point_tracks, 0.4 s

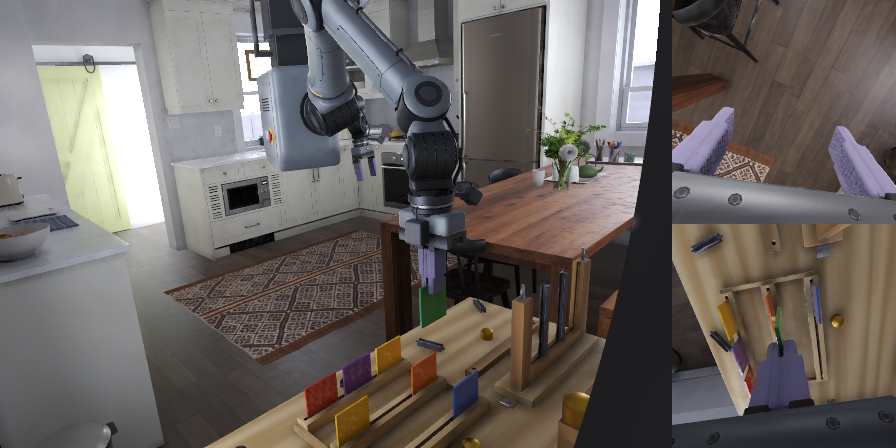R 157 97 728, 7 96 26, 65 15 -75, 3. L 127 -199 1844, 20 96 20, -58 28 -77, 94. Base. Camera 520, -8 -96 -26
0: (430.3, 211.0, 0.697)
1: (426.1, 281.1, 0.737)
2: (437.5, 284.6, 0.720)
10: (360.7, 145.5, 1.820)
11: (358.6, 177.3, 1.800)
12: (373.2, 171.9, 1.888)
base: (0.000, 0.000, 0.000)

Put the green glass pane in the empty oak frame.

0: (480.6, 188.7, 0.729)
1: (474.8, 257.2, 0.767)
2: (485.3, 259.6, 0.752)
